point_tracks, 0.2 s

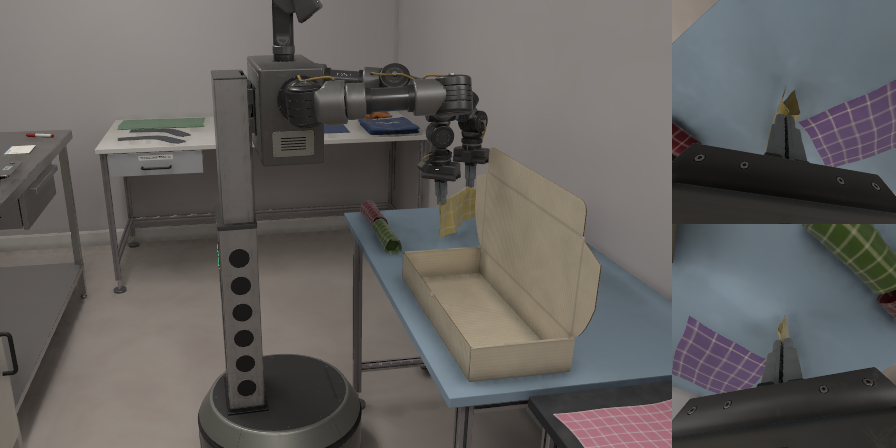R 327 -73 2077, 9 93 37, -83 -14 54, 2. L 448 -135 2246, 0 97 25, 83 14 -54, 2. Base. Camera 776, -1 -94 -34
0: (439.6, 162.0, 2.033)
1: (444.0, 199.7, 2.071)
2: (437.4, 198.8, 2.083)
10: (470.6, 146.9, 2.216)
11: (472.0, 183.0, 2.240)
12: (465.9, 182.3, 2.252)
base: (0.000, 0.000, 0.000)

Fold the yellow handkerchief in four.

0: (438.2, 162.7, 2.036)
1: (443.0, 200.3, 2.073)
2: (436.2, 199.5, 2.086)
10: (469.2, 147.8, 2.220)
11: (471.0, 183.9, 2.243)
12: (464.6, 183.2, 2.256)
